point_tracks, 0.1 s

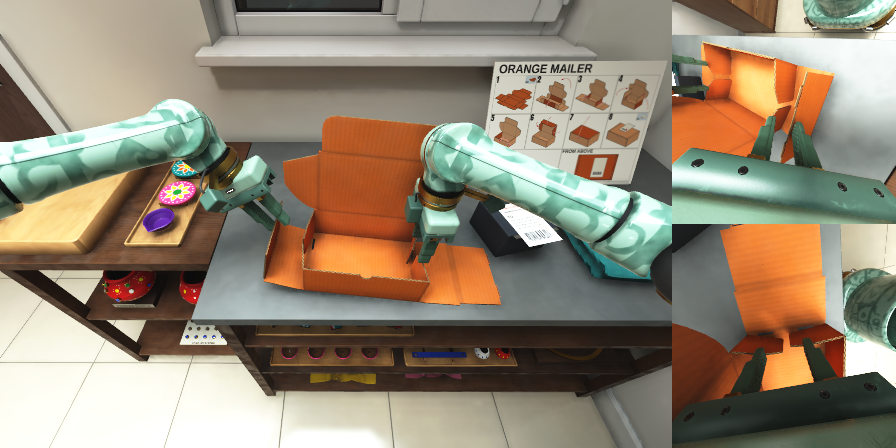R 164 39 567, 0 67 74, -1 74 -67, 51. L -111 -6 551, 52 61 61, -85 30 43, 24. Base. Head 2 48. Camera 1291, 0 -67 -74
0: (436.5, 197.5, 0.477)
1: (417.2, 229.3, 0.590)
2: (423.9, 258.5, 0.543)
10: (228.1, 174.5, 0.478)
11: (266.4, 223.3, 0.561)
12: (284.6, 216.2, 0.541)
base: (0.000, 0.000, 0.000)
head: (0.035, 0.839)

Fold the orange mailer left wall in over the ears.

0: (434.0, 202.0, 0.487)
1: (415.7, 233.3, 0.599)
2: (422.5, 262.2, 0.550)
10: (251.2, 177.6, 0.480)
11: (280.7, 227.8, 0.568)
12: (310.5, 216.7, 0.537)
